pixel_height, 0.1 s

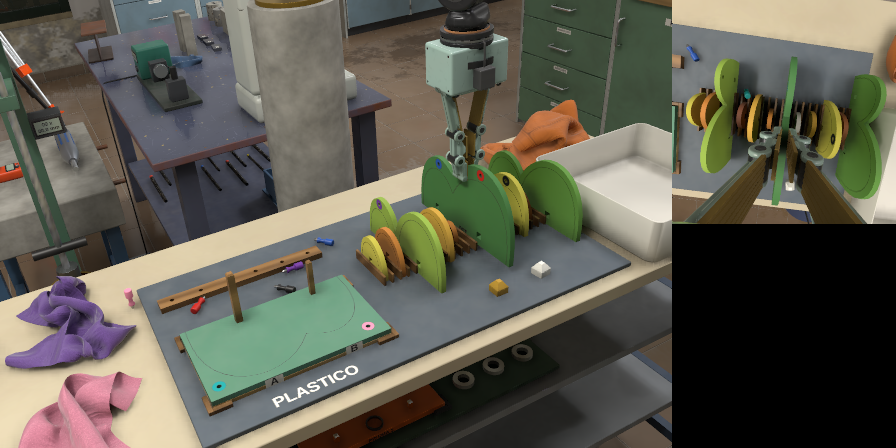R 193 582 1131, 0 100 0, 89 0 45, 9. Camera 751, -5 52 85, 100 9 0

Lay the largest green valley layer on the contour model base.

R464143216500500500491
